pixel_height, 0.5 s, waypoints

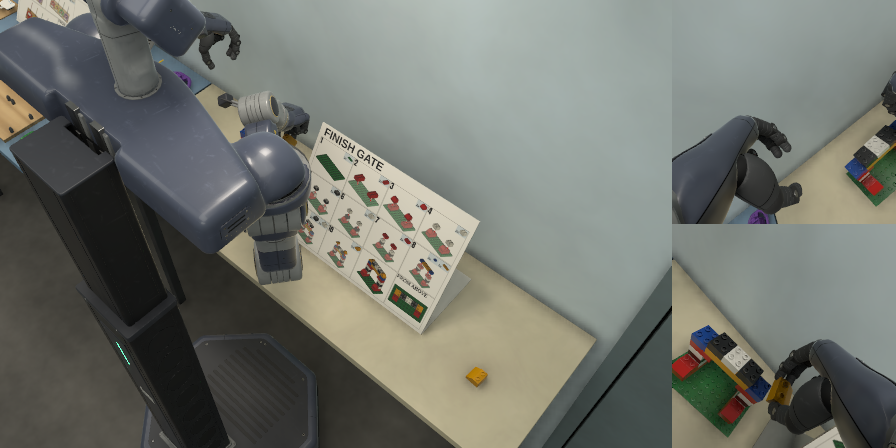R -124 1140 1101, 1 100 2, 42 -2 91, 26, tips 15 25 124, 24 66 125, 6 66 125, -10 43 56, -22 42 51. L -273 1017 1245, 0 100 0, -74 0 -67, 41, tips 15 -19 124, 24 -75 125, 6 -75 125, -10 -40 66, -21 -39 60. Base. Camera 1328, 0 80 60, 100 1 0

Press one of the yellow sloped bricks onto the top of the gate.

R288145150497524501485t503531489i498484495m499485494r500499500l500500500 L220057310500500500500t500500500i500500500m500500500l500500499 B500500500
